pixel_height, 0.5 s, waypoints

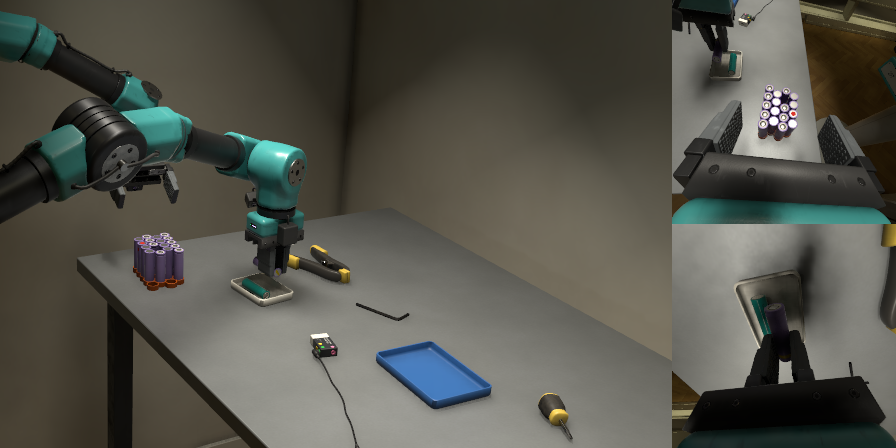R -59 758 1767, -1 100 0, 77 0 64, 17. L -308 680 1881, 42 44 -79, -88 -1 -47, 94. Camera 820, 3 35 93, 100 -7 0

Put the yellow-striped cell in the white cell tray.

R272273045500500500483 L146194140500500500500
